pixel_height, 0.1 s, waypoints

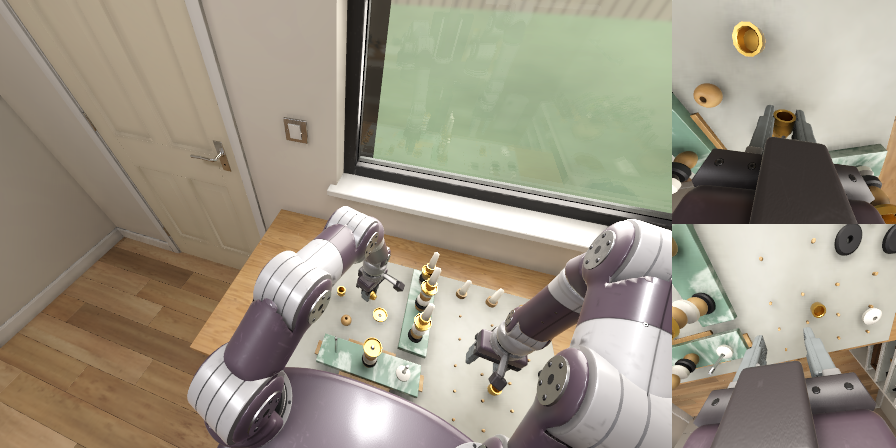R 372 753 211, 0 100 0, 92 0 -39, 54. L 112 850 457, -1 100 -1, 70 1 71, 29. Base. Camera 906, 0 74 67, 100 0 0

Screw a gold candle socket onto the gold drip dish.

R482362152 L368293056500492500490 B501500500
